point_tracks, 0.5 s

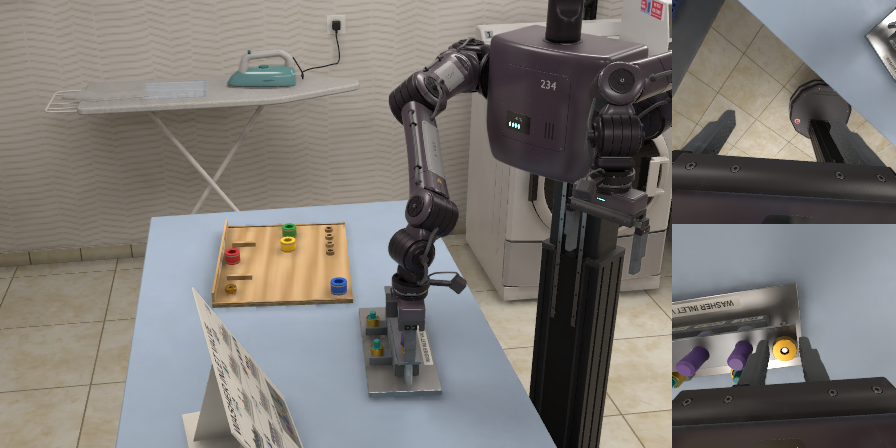R 138 236 1667, 1 91 42, -2 42 -91, 34. L 443 50 1469, 2 91 42, -67 -30 68, 110. Base. Camera 1861, -2 -91 -42
0: (409.5, 292.5, 1.617)
1: (407.3, 340.4, 1.692)
2: (408.9, 356.0, 1.643)
10: (609.3, 186.3, 1.419)
11: (568.0, 240.9, 1.514)
12: (636.5, 266.1, 1.425)
base: (0.000, 0.000, 0.000)

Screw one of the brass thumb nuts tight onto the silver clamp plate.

0: (409.4, 292.5, 1.617)
1: (408.0, 342.9, 1.683)
2: (408.4, 353.4, 1.651)
10: (609.6, 186.3, 1.419)
11: (568.4, 240.9, 1.514)
12: (636.9, 266.0, 1.425)
